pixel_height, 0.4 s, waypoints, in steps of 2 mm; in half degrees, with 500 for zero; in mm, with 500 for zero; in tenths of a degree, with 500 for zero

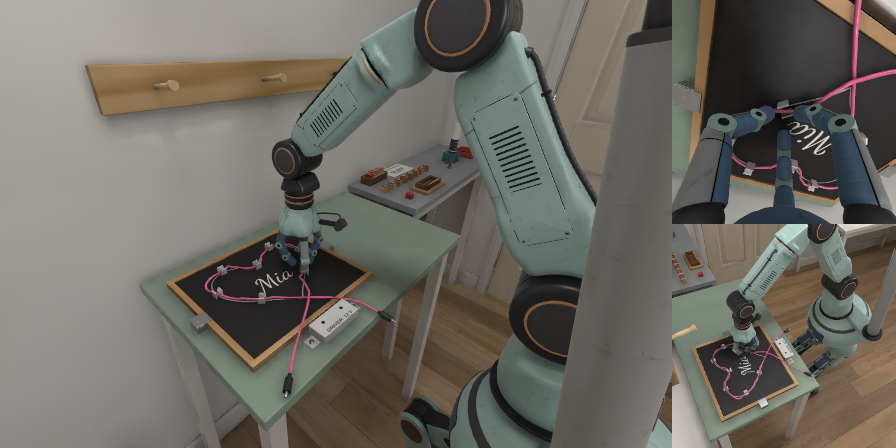R -65 449 598, 1 100 -1, -72 1 -70, 26, tips 0 -21 146, 18 10 147, -19 11 146. Base. Camera 1271, 2 50 87, 100 -3 0

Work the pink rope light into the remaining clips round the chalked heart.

R300263409500483500501i500500500m500500500 B500500500
